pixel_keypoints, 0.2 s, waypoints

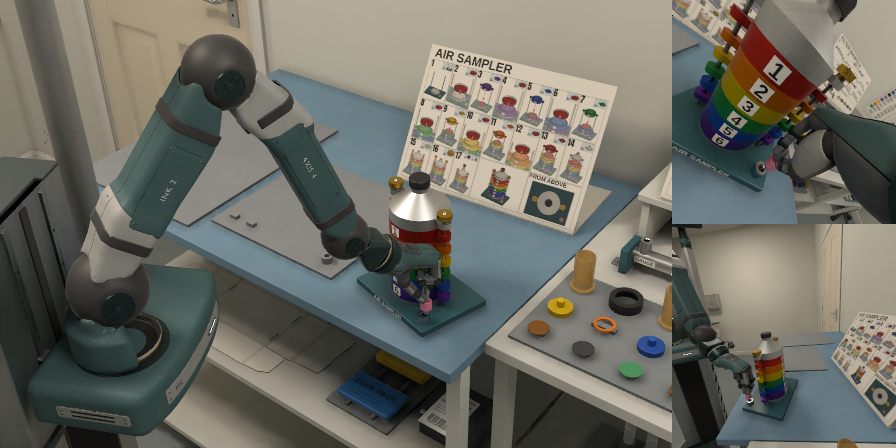R 151 121 1602, 21 77 61, 88 -42 23, 0, tips 9 42 122, 22 54 124, 7 45 62. Base. Camera 1085, -6 -83 -56

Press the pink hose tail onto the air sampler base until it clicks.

R575531503581612503591604503t507503499i496495498m500500500 B500500500
